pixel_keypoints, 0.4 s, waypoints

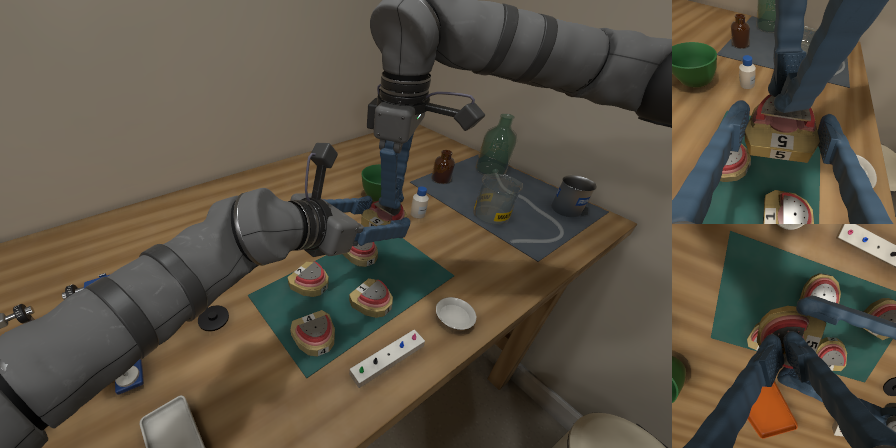R 91 -43 567, 0 78 62, -42 57 -71, 2. L 74 -12 574, 68 -8 73, 67 46 -58, 67. Camera 508, 0 -79 -62

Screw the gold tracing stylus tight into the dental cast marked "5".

R563354500557451510550468490 L495495499562504504528473494
